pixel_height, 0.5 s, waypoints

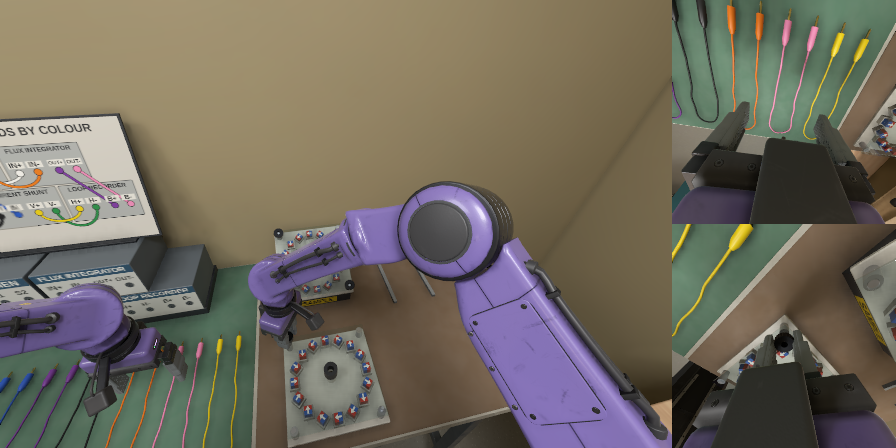R -115 588 321, 0 100 -1, 33 1 94, 27. L -347 532 209, 0 100 0, 98 0 20, 94. Base. Camera 654, 0 62 79, 100 0 0

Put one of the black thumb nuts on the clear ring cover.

R287337057501500500473 L151376122 B500500500
